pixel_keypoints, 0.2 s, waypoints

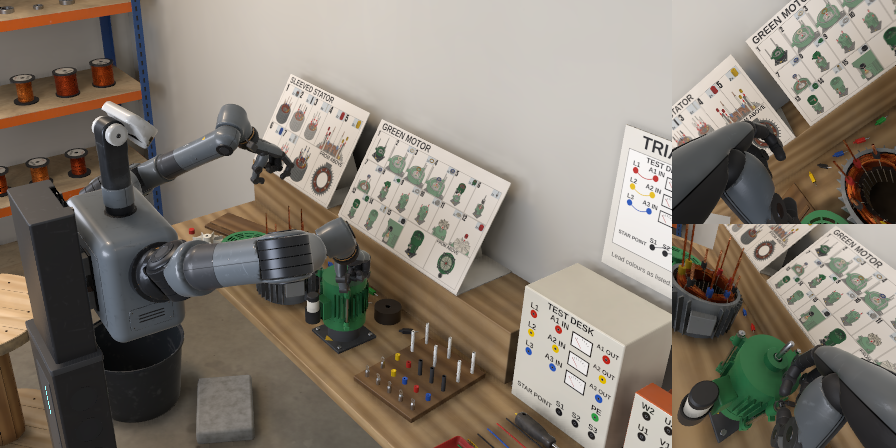R 31 151 2022, 0 88 47, 43 -42 80, 4, tips 17 31 108, 25 61 109, 6 44 75, -13 40 67. L -176 -118 2302, -1 88 48, -79 29 -54, 28, tips 17 -16 108, 27 -78 109, 6 -44 75, -13 -40 66. Base. Camera 1292, 0 -88 -48

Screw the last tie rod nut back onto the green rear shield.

R512528501513597499511587503t500500500i500500500m500501499r500500499 L434373500427438499443430501t500500500i500500500m500500500r500500500 B500500500
